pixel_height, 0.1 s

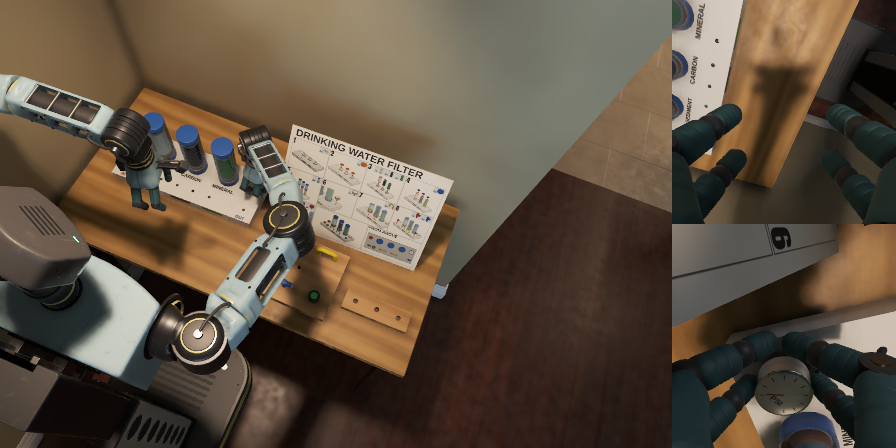R -114 1262 688, 0 100 0, -55 0 -83, 2, tips 19 -12 126, 19 7 125, -19 25 131, -19 -26 131. L -317 1012 528, 1 100 0, -4 0 -100, 56, tips 19 36 130, 19 -36 131, -19 -36 131, -19 36 131. Base. Camera 1322, 7 91 42, 100 -8 0

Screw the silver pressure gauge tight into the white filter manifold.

R258186061500554500528t500488505i500517507m500498500r500502501 L156190311500500500501t500501500i500499500m500500500r500500500 B500500500
